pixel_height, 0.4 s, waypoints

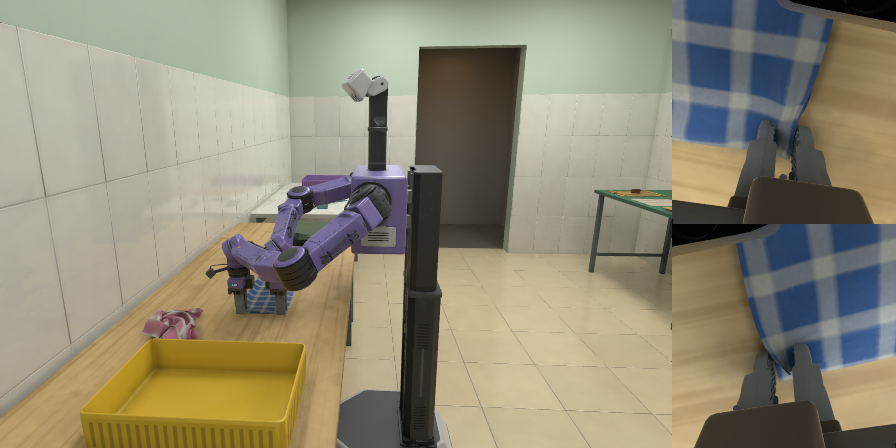R -180 602 1293, 0 100 7, 7 -7 100, 18. L -312 602 1300, 0 100 7, -7 7 -99, 17. Base. Camera 616, 0 24 97, 100 1 0

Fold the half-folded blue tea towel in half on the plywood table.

R281308012500500499494 L241307012500500500495 B500500500
